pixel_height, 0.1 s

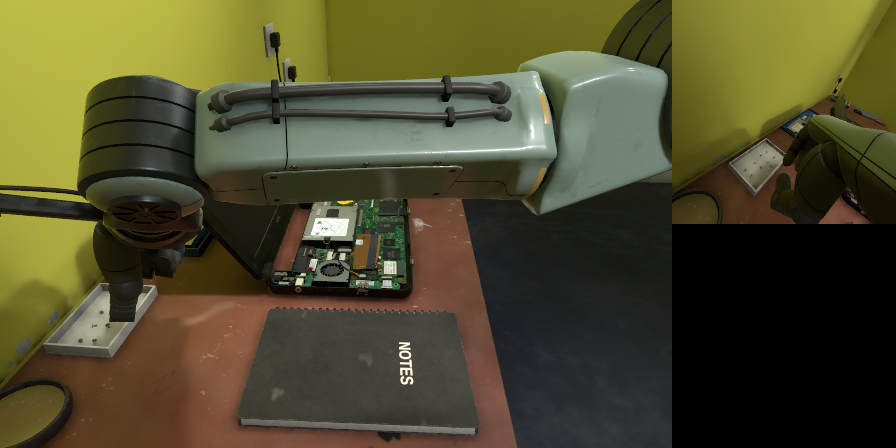R -225 295 393, -31 95 4, -19 -11 98, 5, tips 22 39 128, 24 73 131, 8 52 89, -13 48 79. Camera 359, -2 49 87, 100 4 0

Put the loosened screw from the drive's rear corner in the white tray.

R168294072499504500501i500500500m500500500r500500500
